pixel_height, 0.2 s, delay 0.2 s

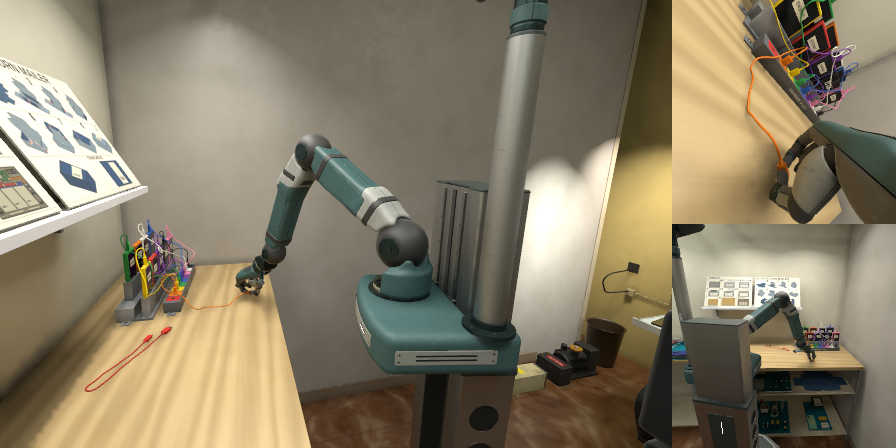R -295 493 1100, 2 94 35, -94 -10 33, 0, tips 18 36 106, 19 56 108, 7 44 69. Base. Camera 501, 1 20 98, 100 -3 0

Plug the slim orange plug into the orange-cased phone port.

R247289024518509541500t500502500i500498499m500500498 B500500500
